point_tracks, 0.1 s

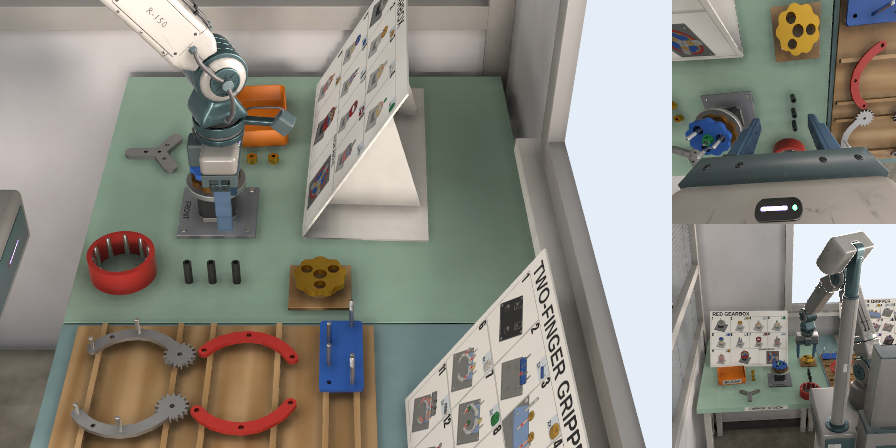R -152 -27 1565, 1 77 64, 0 64 -77, 67. Base. Camera 1104, 0 -77 -64
0: (219.6, 133.3, 1.488)
1: (228.8, 184.3, 1.598)
2: (223.9, 223.6, 1.531)
base: (0.000, 0.000, 0.000)

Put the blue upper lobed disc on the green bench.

0: (213.5, 94.7, 1.492)
1: (223.7, 143.6, 1.611)
2: (217.2, 190.9, 1.527)
